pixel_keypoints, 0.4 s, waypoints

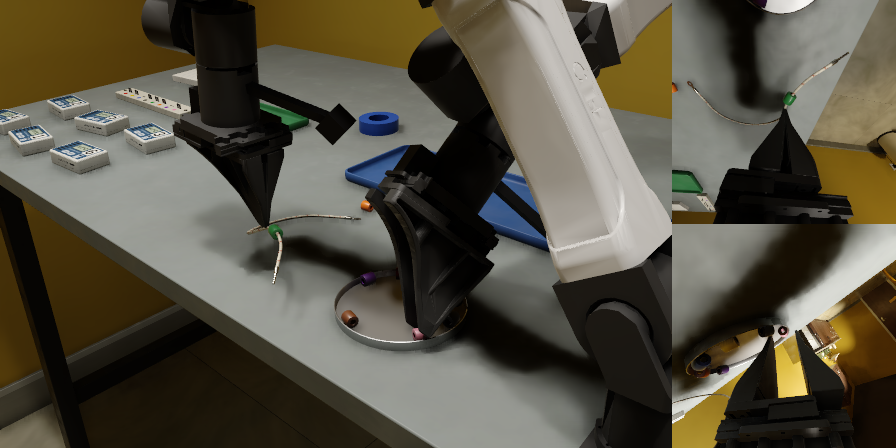R 75 79 586, -57 82 -6, 22 9 -97, 29. L -72 -8 688, 0 88 47, -73 32 -61, 0. Camera 358, -5 -89 -45

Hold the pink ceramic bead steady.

R664467500575631499595650499 L421311500419491500435482500
